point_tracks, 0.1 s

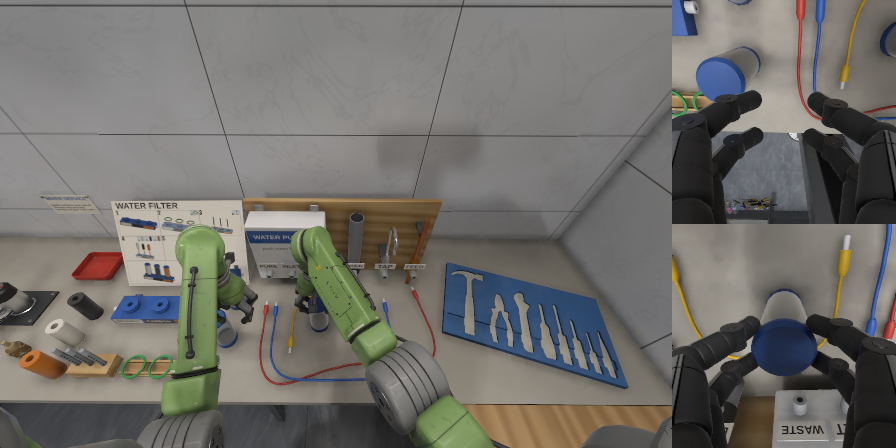R -51 227 768, 0 71 70, -100 0 0, 37, tips 18 -27 146, 18 26 147, -18 31 147, -18 -31 147. L -253 222 681, 0 71 70, 100 1 0, 38, tips 18 27 147, 18 -27 146, -18 -27 146, -18 26 146. Base. Camera 830, 0 -71 -71
0: (314.6, 279.3, 0.683)
1: (327.0, 303.3, 0.768)
2: (306.8, 303.2, 0.768)
3: (0.018, -0.027, 0.146)
4: (0.018, 0.026, 0.147)
5: (-0.018, 0.031, 0.147)
6: (-0.018, -0.031, 0.147)
10: (220.1, 285.3, 0.596)
11: (245.6, 311.8, 0.681)
12: (222.7, 311.6, 0.681)
13: (0.018, 0.027, 0.147)
14: (0.018, -0.027, 0.146)
15: (-0.018, -0.027, 0.146)
16: (-0.018, 0.026, 0.146)
base: (0.000, 0.000, 0.000)

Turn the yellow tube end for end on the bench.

0: (314.6, 279.2, 0.683)
1: (324.0, 303.2, 0.767)
2: (309.7, 303.1, 0.768)
3: (0.018, -0.017, 0.143)
4: (0.018, 0.013, 0.143)
5: (-0.018, 0.015, 0.143)
6: (-0.018, -0.014, 0.143)
10: (220.0, 285.4, 0.596)
11: (245.6, 311.7, 0.681)
12: (222.7, 311.6, 0.681)
13: (0.018, 0.027, 0.146)
16: (-0.018, 0.027, 0.146)
